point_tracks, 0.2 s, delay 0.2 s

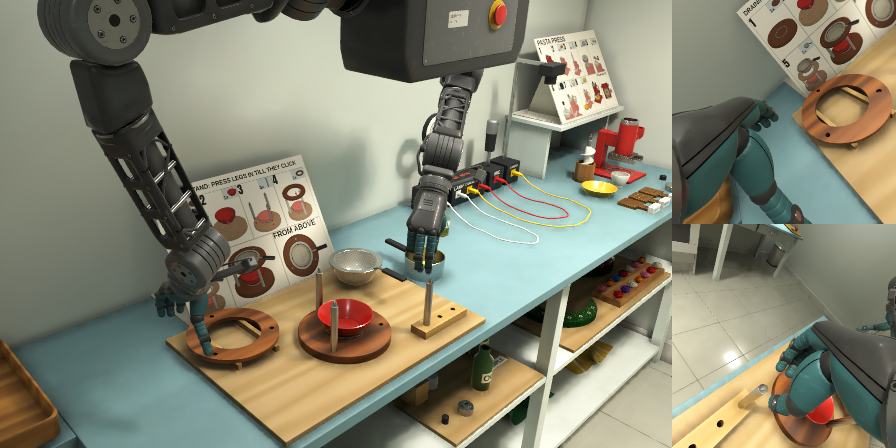R 184 75 1269, -2 92 40, -40 36 -85, 32, tips 15 24 125, 24 70 126, 7 71 126, -10 41 66. L -247 185 1090, -2 91 41, 54 35 -76, 96, tips 15 26 115, 21 -120 115, 4 -120 117, -13 -121 113. Base. Camera 1538, 2 -91 -41
0: (432.0, 204.8, 1.221)
1: (430.4, 255.2, 1.291)
2: (423.2, 265.9, 1.247)
3: (0.015, 0.024, 0.125)
4: (0.024, 0.070, 0.126)
5: (0.007, 0.071, 0.126)
6: (-0.010, 0.041, 0.066)
10: (185.3, 269.1, 1.040)
11: (204.0, 347.8, 1.045)
12: (178.9, 315.2, 1.134)
13: (0.015, 0.026, 0.115)
14: (0.021, -0.120, 0.115)
15: (0.004, -0.120, 0.117)
16: (-0.013, -0.121, 0.113)
base: (0.000, 0.000, 0.000)

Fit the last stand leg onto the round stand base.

0: (436.7, 205.2, 1.220)
1: (434.5, 255.6, 1.290)
2: (428.2, 266.5, 1.246)
4: (0.024, 0.071, 0.126)
5: (0.007, 0.072, 0.126)
10: (185.2, 269.1, 1.040)
11: (203.8, 347.8, 1.045)
12: (178.8, 315.2, 1.134)
13: (0.014, 0.027, 0.114)
16: (-0.013, -0.120, 0.113)
